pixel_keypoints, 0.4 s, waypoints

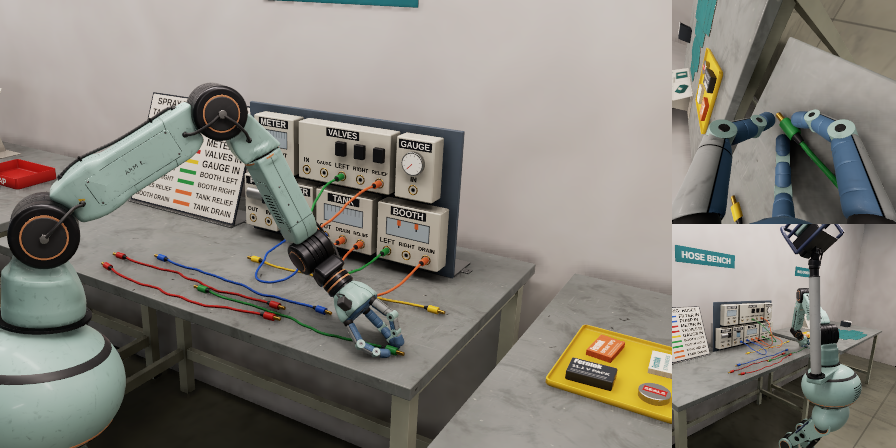R 111 242 1453, 65 74 -20, -51 61 60, 23, tips 0 -20 147, 17 8 146, -17 8 146. Base. Camera 748, 1 -94 -35

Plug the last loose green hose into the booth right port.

R515613500557677505551685496t500509500i485493494m515493494 B500500500
